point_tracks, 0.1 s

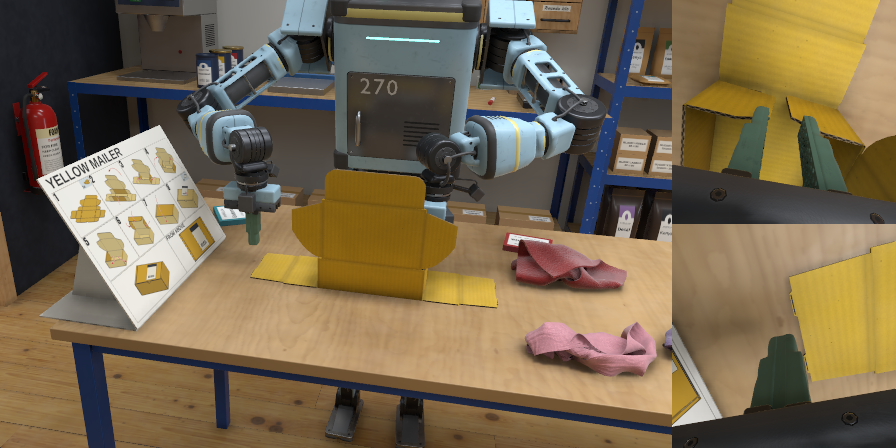R -179 32 1269, -2 93 38, 98 9 -17, 0. L 186 60 1184, -4 93 37, -15 36 -92, 26. Base. Camera 571, 3 -93 -38
0: (251.1, 185.1, 1.224)
1: (248.5, 237.1, 1.270)
2: (257.3, 237.9, 1.267)
10: (432.6, 196.6, 1.140)
11: (426.3, 257.1, 1.163)
12: (426.5, 247.9, 1.206)
base: (0.000, 0.000, 0.000)

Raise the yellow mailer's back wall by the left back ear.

0: (251.1, 185.7, 1.223)
1: (248.5, 237.6, 1.270)
2: (257.4, 238.5, 1.266)
10: (432.7, 201.8, 1.142)
11: (426.9, 261.3, 1.169)
12: (426.8, 253.3, 1.204)
